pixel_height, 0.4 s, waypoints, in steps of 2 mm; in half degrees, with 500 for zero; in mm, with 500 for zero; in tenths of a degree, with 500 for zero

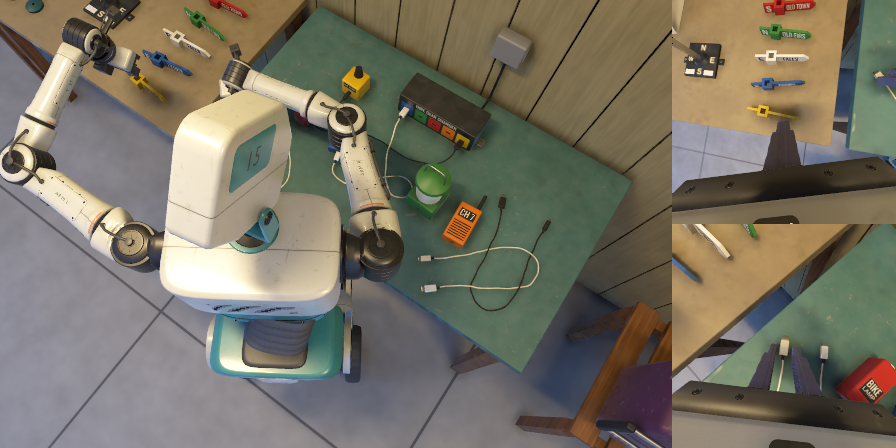R -267 1283 833, -2 94 34, 100 0 6, 28. L -563 1145 839, 2 94 34, 94 10 -33, 0. Base. Camera 2095, -2 94 33, 100 3 0

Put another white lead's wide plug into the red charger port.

R255101398500500500500 L133070475500500500500 B500500500
